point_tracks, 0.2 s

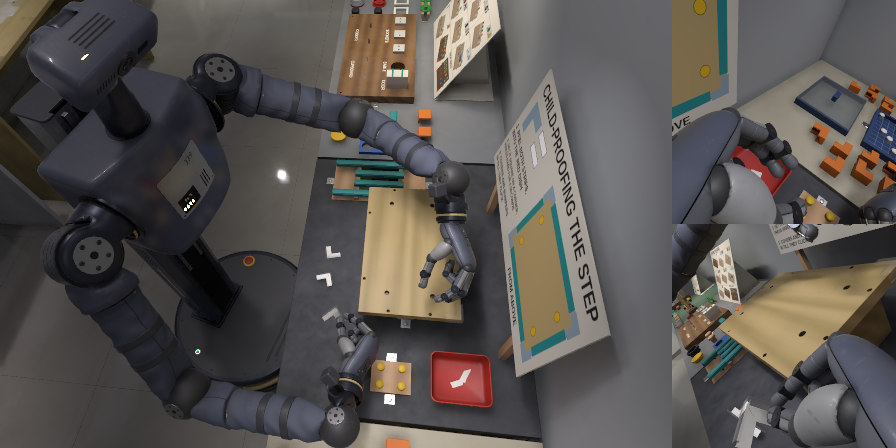R 18 206 927, -40 -49 77, 89 -41 20, 0, tips 15 41 125, 17 55 126, 6 45 65, -10 42 58, -22 41 52. L 191 129 854, -53 81 25, -70 -59 40, 25, tips 15 -26 124, 24 -67 125, 6 -67 125, -10 -40 66, -22 -39 60. Base. Camera 1035, -7 -53 -85
0: (369.0, 360.2, 0.834)
1: (339.1, 321.1, 0.925)
2: (347.4, 316.8, 0.929)
3: (0.015, 0.041, 0.125)
4: (0.017, 0.055, 0.126)
5: (0.006, 0.045, 0.065)
6: (-0.010, 0.042, 0.058)
7: (-0.022, 0.041, 0.052)
10: (469.1, 239.8, 0.824)
11: (423.0, 281.1, 0.863)
12: (441.2, 295.9, 0.845)
13: (0.015, -0.026, 0.124)
14: (0.024, -0.067, 0.125)
15: (0.006, -0.067, 0.125)
16: (-0.010, -0.040, 0.066)
17: (-0.022, -0.039, 0.060)
base: (0.000, 0.000, 0.000)

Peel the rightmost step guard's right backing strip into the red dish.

0: (374.0, 373.1, 0.836)
1: (349.6, 319.8, 0.906)
2: (358.6, 317.5, 0.910)
3: (0.016, 0.049, 0.122)
4: (0.018, 0.046, 0.123)
7: (-0.021, 0.041, 0.052)
10: (443.4, 236.6, 0.860)
11: (402.1, 282.0, 0.862)
12: (422.0, 294.4, 0.848)
16: (-0.010, -0.040, 0.065)
17: (-0.021, -0.039, 0.059)
base: (0.000, 0.000, 0.001)
